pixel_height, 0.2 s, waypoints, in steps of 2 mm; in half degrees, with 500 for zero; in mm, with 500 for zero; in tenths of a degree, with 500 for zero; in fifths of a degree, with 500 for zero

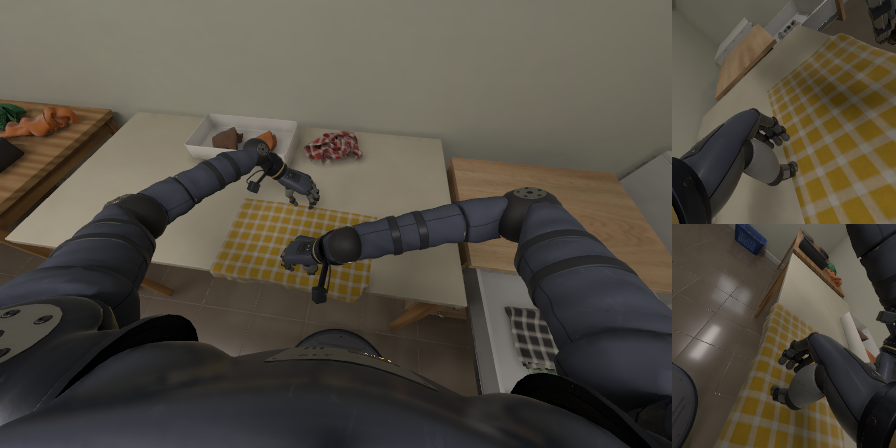R -95 579 217, -5 100 2, -95 -6 31, 34, tips 15 23 124, 21 72 125, 4 72 125, -13 72 122, -28 74 110. L -112 608 457, 2 100 0, -99 2 16, 34, tips 15 -22 124, 21 -71 125, 4 -72 125, -13 -72 122, -27 -74 110. Base. Head 8 58. Camera 1461, 0 85 53, 100 0 0

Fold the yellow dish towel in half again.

R292267438499491498501t501499500i500499500m500499500r500500500l500500500 L304205421501501501499t500500500i500500500m500500500r500500500l500500500 B500500500
